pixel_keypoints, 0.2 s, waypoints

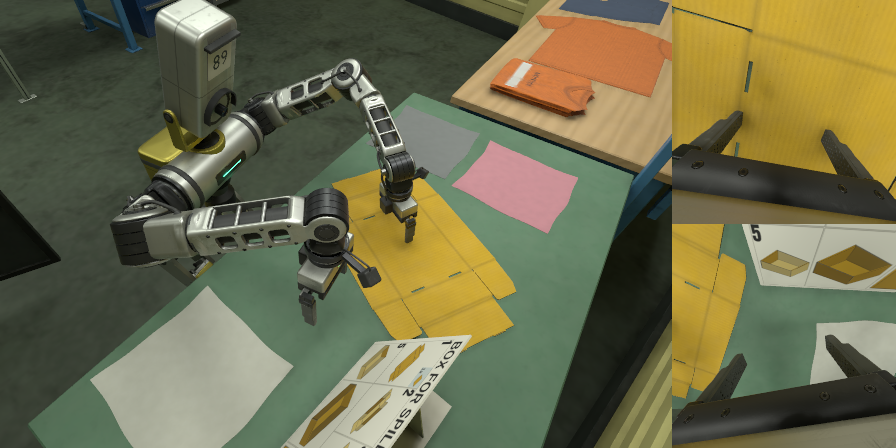R -17 123 697, -2 65 76, -45 67 -59, 110. L 167 -3 1045, 10 61 79, 42 69 -59, 110. Base. Camera 1622, 2 -65 -76

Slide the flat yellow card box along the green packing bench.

R490541500505560500472643500 L554448518566518515540467518 B500500500
